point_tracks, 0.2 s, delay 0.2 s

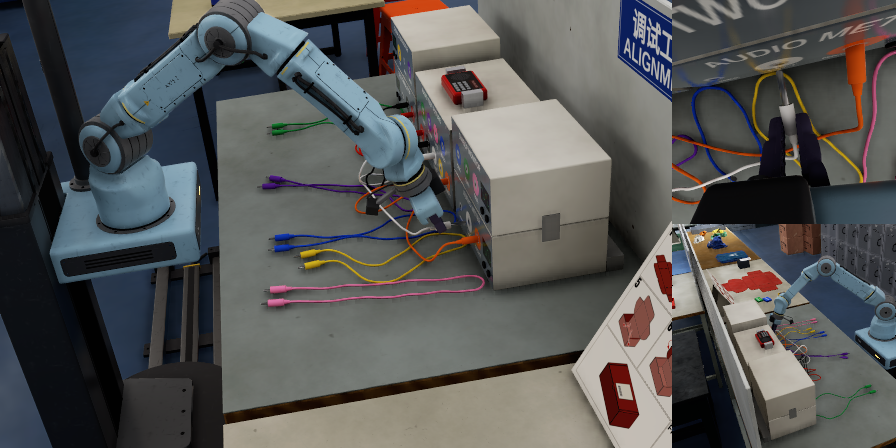R 187 -5 1596, 50 71 49, 13 50 -86, 11. Base. Camera 889, -11 -85 -51
0: (406.8, 171.8, 1.537)
1: (434.8, 216.1, 1.609)
2: (438.7, 224.7, 1.582)
base: (0.000, 0.000, 0.000)

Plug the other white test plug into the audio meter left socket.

0: (417.8, 169.8, 1.538)
1: (446.0, 215.6, 1.606)
2: (448.6, 221.0, 1.589)
